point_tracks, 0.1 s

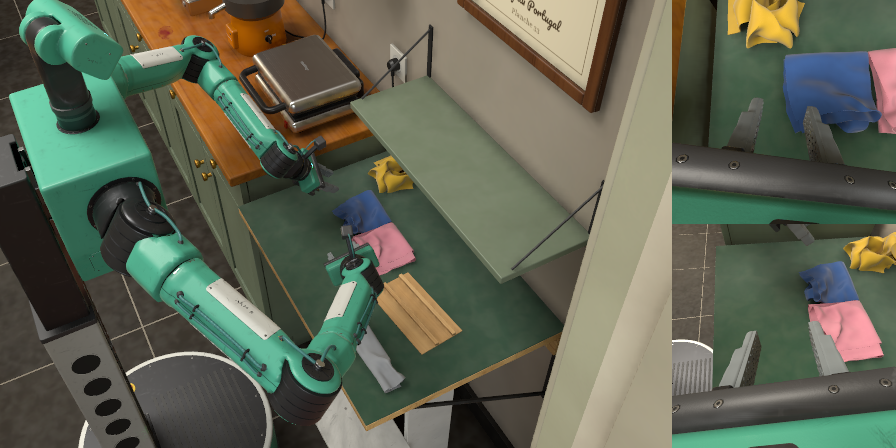R 16 66 1773, -19 -25 95, 90 -43 7, 49. L -14 -114 2028, 61 21 77, 29 84 -45, 41. Base. Camera 1504, -5 -69 -72
0: (352.9, 266.8, 1.659)
1: (328.7, 257.7, 1.771)
2: (355.3, 245.0, 1.776)
10: (300.9, 168.2, 1.936)
11: (333.0, 189.6, 2.014)
12: (326.5, 170.7, 2.042)
base: (0.000, 0.000, 0.000)

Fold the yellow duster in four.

0: (355.4, 270.2, 1.654)
1: (327.7, 257.2, 1.760)
2: (354.6, 245.1, 1.768)
10: (306.1, 163.6, 1.949)
11: (338.0, 183.9, 2.028)
12: (329.1, 166.8, 2.059)
